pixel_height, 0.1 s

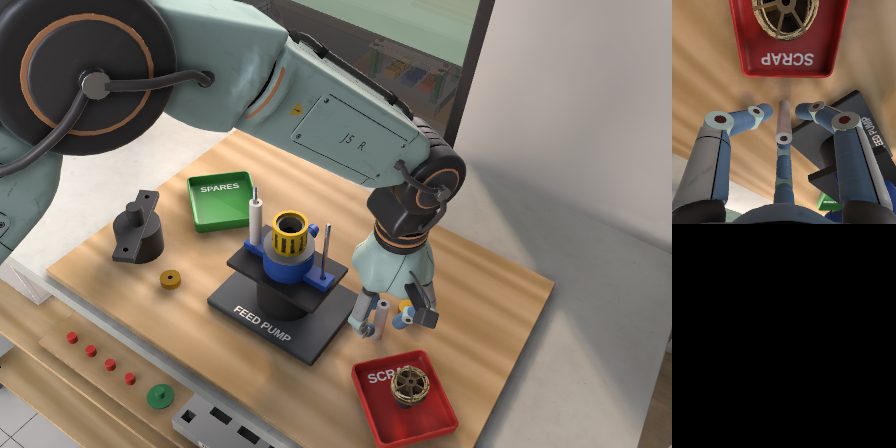R 115 632 469, 0 100 1, -98 0 21, 31, tips 0 -23 146, 21 12 146, -21 12 146. Camera 689, 6 71 70, 100 -9 0

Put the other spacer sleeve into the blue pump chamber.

R380314057500500500494t500505500i495497500m505497500
